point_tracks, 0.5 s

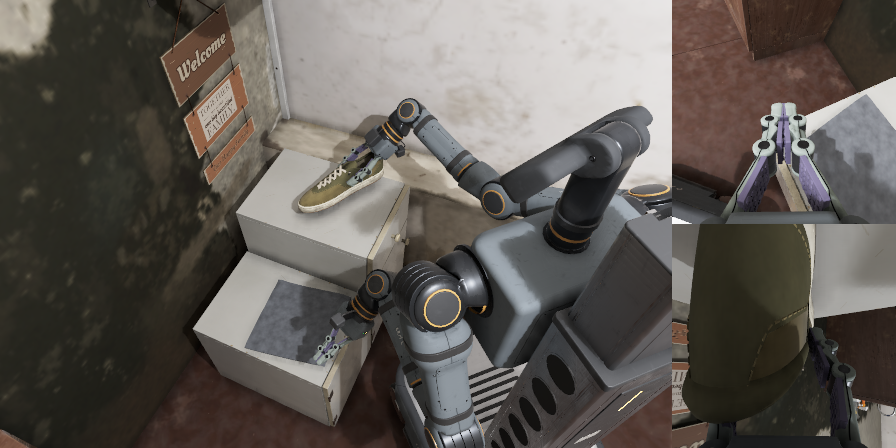R 36 -140 1334, -69 62 37, 38 75 -54, 51. L -32 306 1134, -60 75 28, -64 -66 39, 0. Camera 1552, -5 -63 -78
0: (380.2, 141.5, 1.290)
1: (343.1, 162.7, 1.353)
2: (353.3, 180.7, 1.315)
10: (352.7, 318.9, 1.101)
11: (318.5, 351.7, 1.138)
12: (323.9, 358.3, 1.130)

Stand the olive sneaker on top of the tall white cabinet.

0: (373.4, 142.9, 1.287)
1: (337.1, 166.7, 1.344)
2: (347.2, 182.0, 1.311)
10: (352.8, 319.0, 1.101)
11: (318.4, 351.8, 1.138)
12: (323.9, 358.4, 1.130)
